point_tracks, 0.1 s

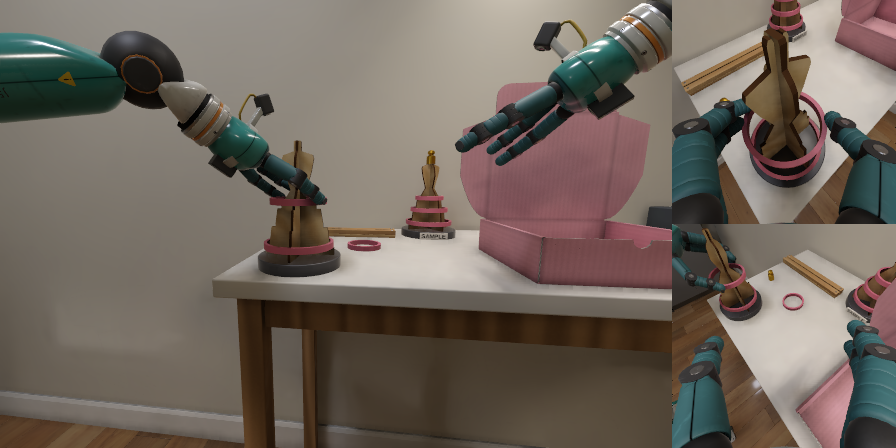R 208 -105 380, -60 49 64, 69 -10 72, 126, tips 0 -75 146, 12 74 147, -12 74 146. L -62 -50 444, 60 47 65, 65 19 -74, 81, tips 0 52 146, 12 -40 147, -12 -51 146. Base. Head 8 8. Camera 131, 0 -99 -14
0: (589.7, 74.2, 0.304)
1: (468.3, 140.5, 0.327)
2: (499.8, 151.2, 0.433)
3: (0.000, -0.075, 0.146)
4: (0.012, 0.074, 0.147)
5: (-0.012, 0.074, 0.146)
10: (234.2, 142.4, 0.366)
11: (315.0, 195.5, 0.407)
12: (280.6, 188.4, 0.482)
13: (0.000, 0.052, 0.146)
14: (0.012, -0.040, 0.147)
15: (-0.012, -0.051, 0.146)
base: (0.000, 0.000, 0.000)
head: (0.140, 0.140)

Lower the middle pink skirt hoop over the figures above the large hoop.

10: (234.6, 147.2, 0.367)
11: (312.3, 199.0, 0.414)
12: (282.9, 192.5, 0.477)
13: (0.000, 0.046, 0.146)
15: (-0.012, -0.040, 0.146)
head: (0.138, 0.140)
